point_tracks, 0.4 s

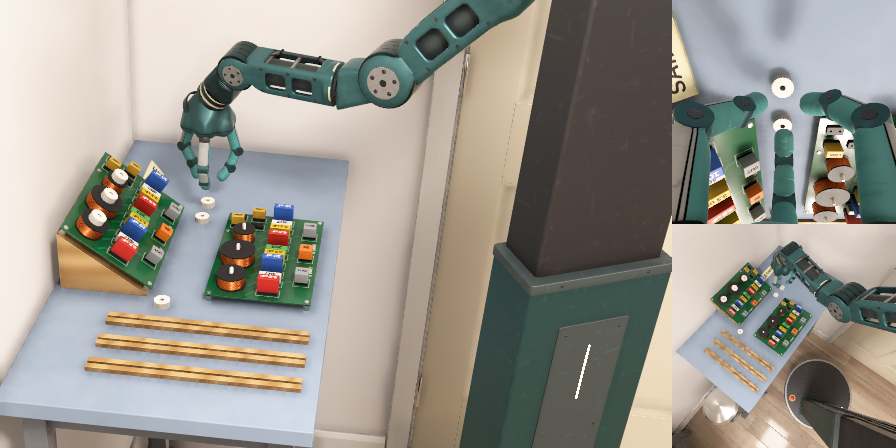R -230 -88 1813, -7 85 52, 83 33 -44, 33, tips 0 -25 153, 21 12 152, -21 12 152. Base. Camera 949, 7 -85 -52
0: (207.6, 113.7, 1.751)
1: (196.0, 169.8, 1.824)
2: (218.8, 179.0, 1.801)
3: (0.000, -0.025, 0.153)
4: (0.021, 0.012, 0.152)
5: (-0.021, 0.012, 0.152)
base: (0.000, 0.000, 0.000)

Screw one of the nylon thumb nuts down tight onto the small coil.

0: (207.1, 121.2, 1.762)
1: (195.3, 176.3, 1.836)
2: (218.0, 185.8, 1.813)
4: (0.022, 0.013, 0.152)
5: (-0.022, 0.013, 0.152)
